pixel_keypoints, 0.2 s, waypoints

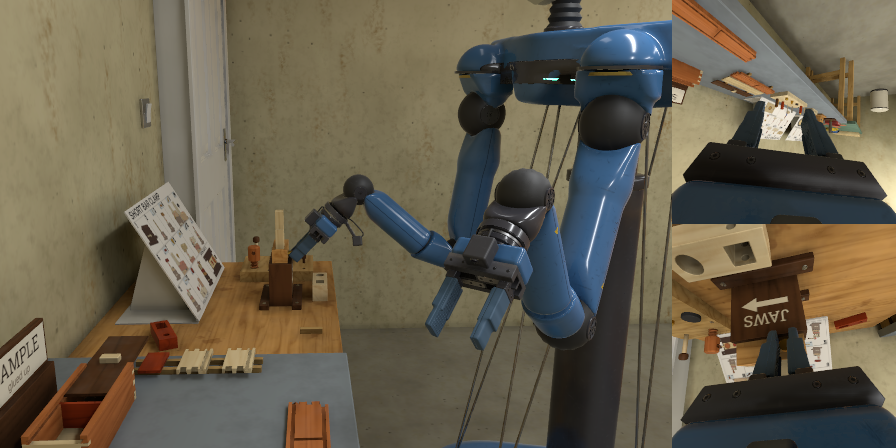R -100 75 1509, -69 71 14, 5 23 -97, 15. L 149 129 743, -50 76 -42, 76 14 -64, 52. Base. Camera 540, 0 -97 -23

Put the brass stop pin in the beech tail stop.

R492492500459539503459547497 L657542500
